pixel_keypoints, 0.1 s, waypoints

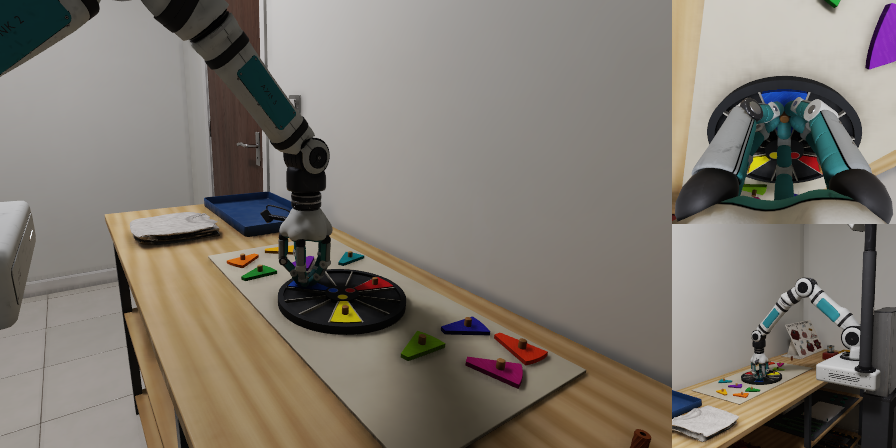R -62 110 854, -2 96 28, 99 -2 15, 13, tips 0 -14 147, 14 -4 148, 9 12 147, -8 11 148, -13 -4 148. Base. Camera 386, 3 -96 -28

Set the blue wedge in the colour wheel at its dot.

R470479496458562495480562498t500493499i507498499m504506499r495507499l492497499 B501501500
